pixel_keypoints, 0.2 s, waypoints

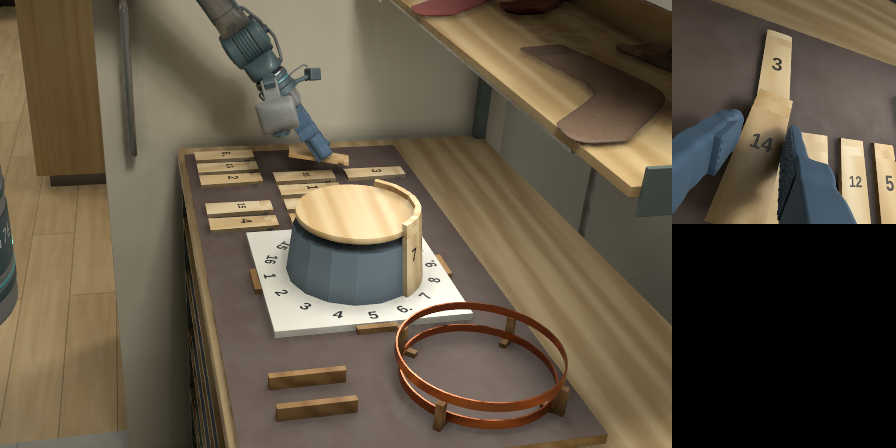R -26 -136 1627, 55 78 29, 6 30 -95, 38. Base. Camera 701, 5 -89 -46

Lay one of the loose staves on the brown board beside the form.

R436320473471399467469407472 B500500500
